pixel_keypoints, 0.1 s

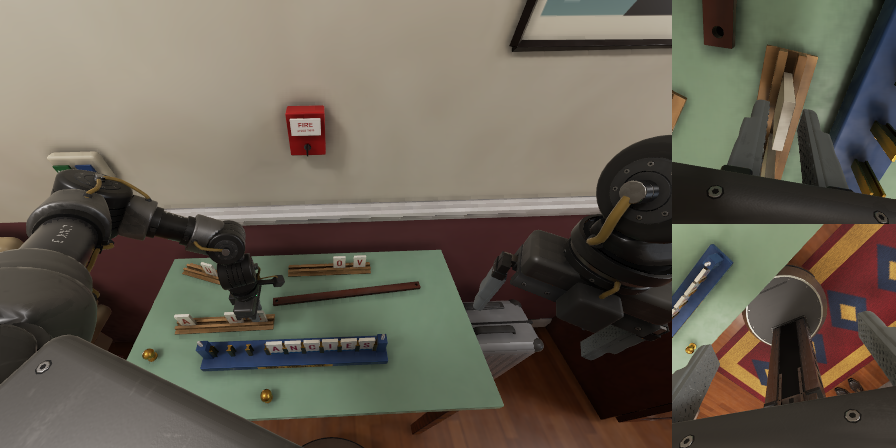R 244 121 327, 0 70 71, 86 36 -36, 110. L -228 255 761, 0 70 71, 5 71 -70, 24. Head 20 45. Camera 788, 0 -70 -71

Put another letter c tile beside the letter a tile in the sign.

R764559499 L411601509420644509422622508
